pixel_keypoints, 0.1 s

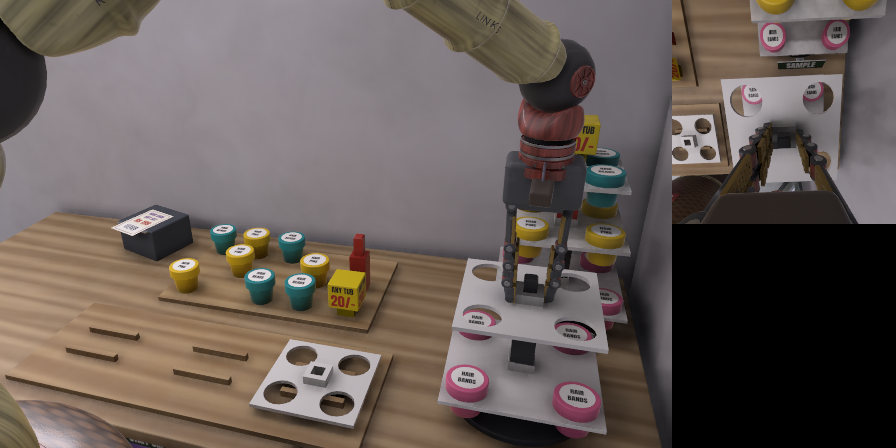R 263 81 778, 4 90 43, 95 10 -29, 35. Base. Camera 618, -4 -90 -43

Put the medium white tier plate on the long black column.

R702467500675585498710591502 B500500500
